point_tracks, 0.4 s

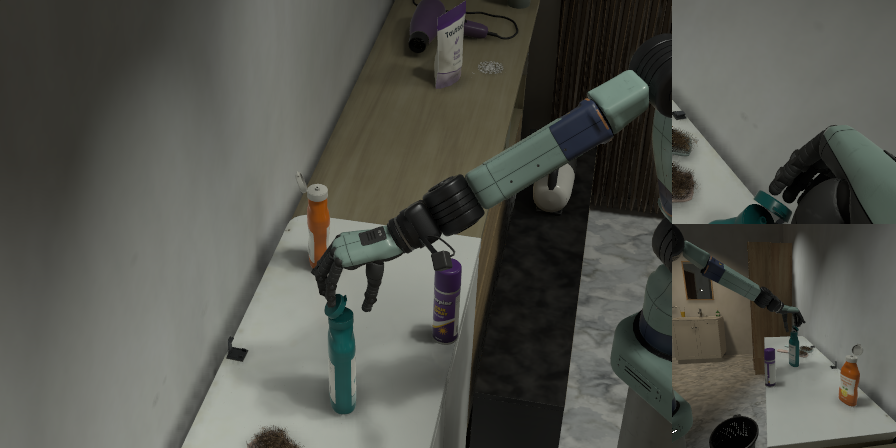R 2 118 1768, -37 78 51, -92 -21 -34, 46, tips 15 -5 124, 21 55 126, 4 56 125, -13 57 121, -33 80 112. Camera 1389, -2 -80 -60
0: (365.3, 238.8, 1.707)
1: (355.6, 301.4, 1.779)
2: (317.2, 293.5, 1.757)
3: (0.015, -0.005, 0.124)
4: (0.021, 0.055, 0.126)
5: (0.004, 0.056, 0.125)
6: (-0.013, 0.057, 0.121)
7: (-0.033, 0.080, 0.112)

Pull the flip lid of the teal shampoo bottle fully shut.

0: (379.0, 247.3, 1.721)
1: (368.8, 309.0, 1.793)
2: (331.0, 301.4, 1.771)
4: (0.021, 0.054, 0.125)
5: (0.004, 0.057, 0.125)
7: (-0.033, 0.082, 0.112)
